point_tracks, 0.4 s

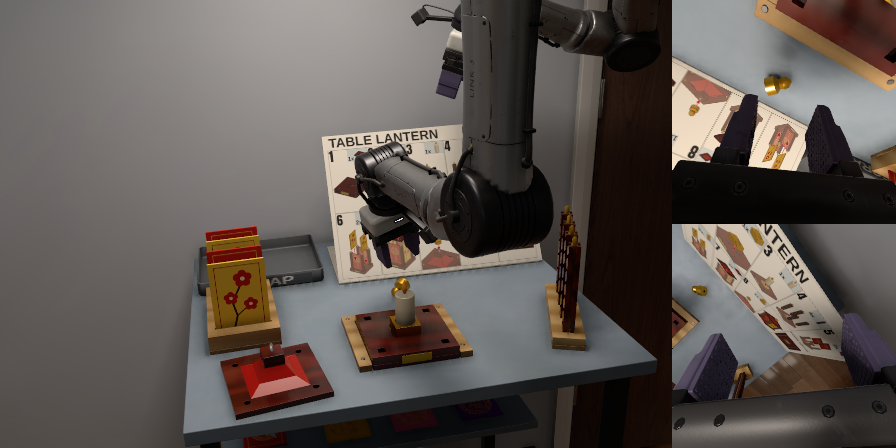R 226 -276 1286, -19 80 57, 34 -49 80, 94. L 108 47 1166, 19 78 60, -89 40 -23, 45. Base. Camera 593, -6 -93 -36
0: (471.0, 19.5, 1.217)
1: (445.6, 89.8, 1.240)
2: (457.7, 71.0, 1.331)
10: (387.1, 194.9, 1.094)
11: (380.5, 257.4, 1.159)
12: (412.6, 242.4, 1.174)
base: (0.000, 0.000, 0.000)

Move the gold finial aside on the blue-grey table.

0: (471.0, 19.6, 1.217)
1: (445.6, 89.8, 1.240)
2: (457.7, 71.1, 1.331)
10: (384.2, 199.1, 1.116)
11: (387.3, 263.9, 1.168)
12: (403.8, 242.1, 1.205)
